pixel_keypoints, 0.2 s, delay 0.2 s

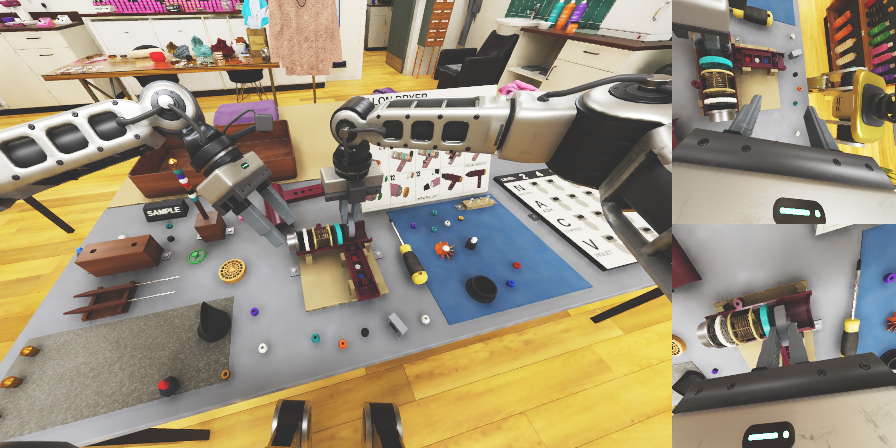R 30 -17 503, 1 68 73, 97 -17 15, 13. L -87 4 369, 60 72 35, -8 49 -86, 60. Base. Head 1 47. Camera 455, 0 -68 -73

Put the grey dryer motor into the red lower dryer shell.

R515435542506500536517497534 L391415500440522507453487495 B500500500
